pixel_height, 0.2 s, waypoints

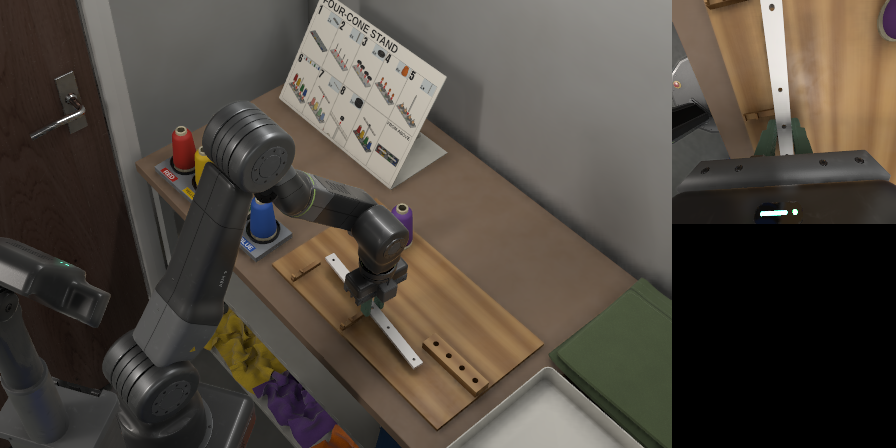R 86 1420 1009, -3 100 5, 83 0 56, 20. Base. Camera 1469, 1 76 65, 100 -1 0

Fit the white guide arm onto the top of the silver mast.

R372290095500499500494 B500500500
